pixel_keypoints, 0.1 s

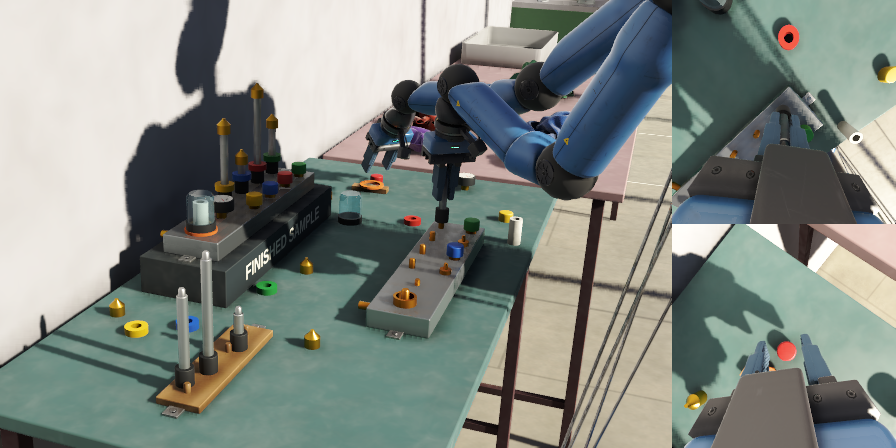R 98 -144 2127, -28 62 73, 88 -14 45, 46. L 212 -63 1739, -7 88 48, 96 -7 27, 14. Base. Camera 655, 3 -94 -35

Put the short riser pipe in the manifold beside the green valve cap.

R556358500 L613374501611456500601457503 B500500500
